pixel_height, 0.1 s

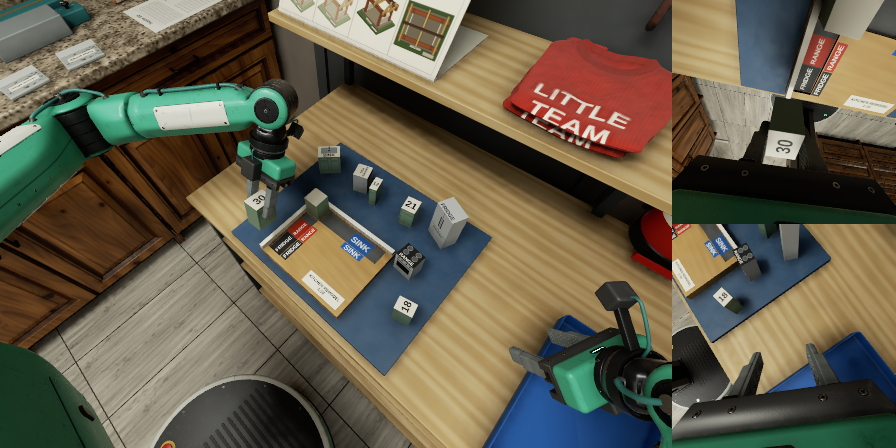R 270 516 99, -16 89 42, 93 0 37, 58. L -183 538 383, -29 88 -37, 77 -1 -64, 37. Base. Camera 691, -4 85 53, 100 5 0

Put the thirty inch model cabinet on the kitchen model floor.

R538346175 L267206152501517498490 B500500500
